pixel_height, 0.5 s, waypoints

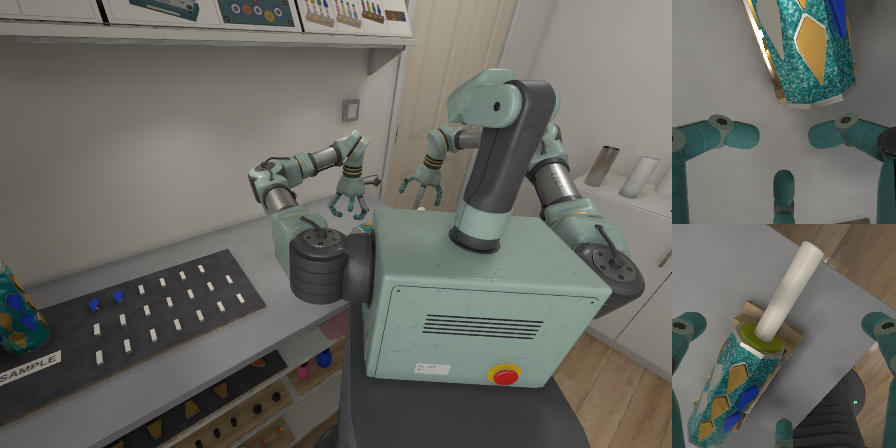R 317 510 971, -10 99 13, 61 17 -78, 138, tips 0 -77 146, 67 39 147, -67 39 147. L 69 528 883, 0 100 0, 75 0 -67, 43, tips 0 30 132, 26 -15 132, -25 -15 133. Base. Camera 659, 3 54 84, 100 -5 0

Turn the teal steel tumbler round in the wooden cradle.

R386216118479500484501t500500500i501501499m500500499 L298226126500465499501t500500500i500500500m500500500 B500500500
